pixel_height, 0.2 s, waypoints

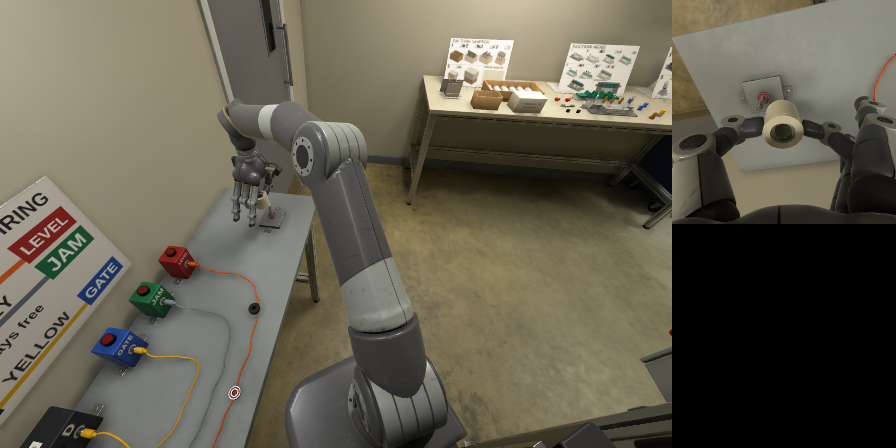R -255 605 676, 0 100 -1, -37 -1 -93, 42, tips 0 -35 158, 30 100 175, 0 30 160, -30 97 176. Base. Camera 750, 0 73 68, 100 0 0

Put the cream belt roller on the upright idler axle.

R264194136501500500485t500507497i500500500m500489495r500500500 B500500500
